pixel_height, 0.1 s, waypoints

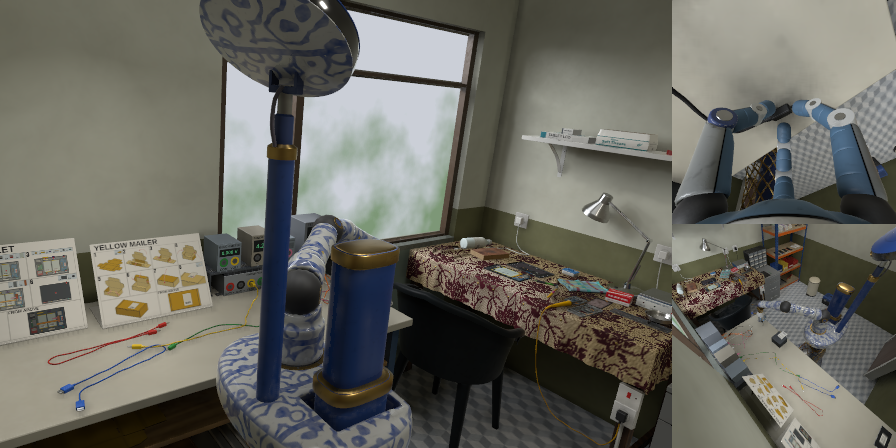R 225 793 1705, 5 100 3, 83 -3 -55, 24, tips 0 -20 146, 17 10 147, -17 10 146. Base. Camera 818, 2 26 97, 100 -9 0

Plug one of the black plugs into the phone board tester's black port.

R377316017500500500501t500500500i500501499m500500500
